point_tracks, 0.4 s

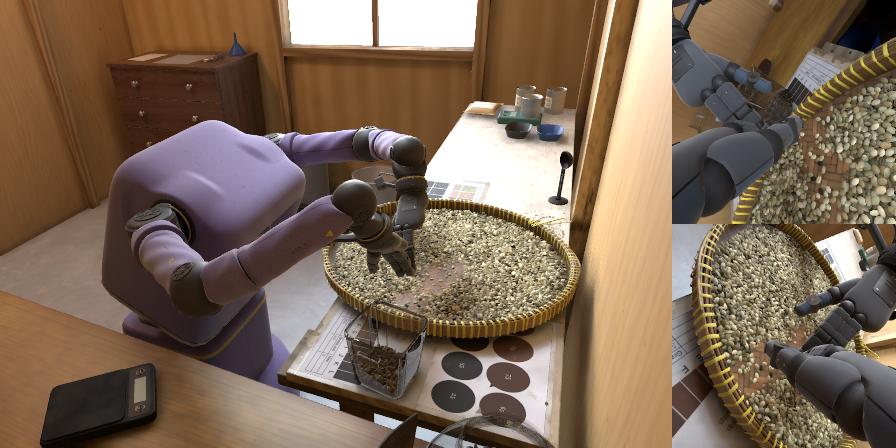R 101 113 899, 25 96 15, 45 -25 86, 23, tips 62 75 74, 26 113 100, 7 113 100. L 163 53 1037, 34 86 37, 32 -48 82, 23, tips 63 -75 73, 26 -113 100, 7 -113 100. Camera 649, -5 -88 -48
0: (375.7, 221.8, 0.880)
1: (387.1, 290.2, 0.881)
2: (395.4, 281.5, 0.917)
3: (0.062, 0.075, 0.074)
4: (0.026, 0.113, 0.100)
5: (0.007, 0.113, 0.100)
10: (397.0, 197.7, 0.992)
11: (415.9, 243.5, 1.054)
12: (412.0, 254.3, 1.019)
13: (0.063, -0.075, 0.073)
14: (0.026, -0.113, 0.100)
15: (0.007, -0.113, 0.100)

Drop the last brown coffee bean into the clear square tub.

0: (375.5, 220.6, 0.879)
1: (386.7, 289.4, 0.878)
2: (395.6, 280.3, 0.917)
4: (0.026, 0.119, 0.095)
10: (396.1, 196.9, 0.990)
11: (415.4, 242.8, 1.052)
12: (411.3, 254.1, 1.015)
14: (0.026, -0.118, 0.096)
15: (0.007, -0.114, 0.100)
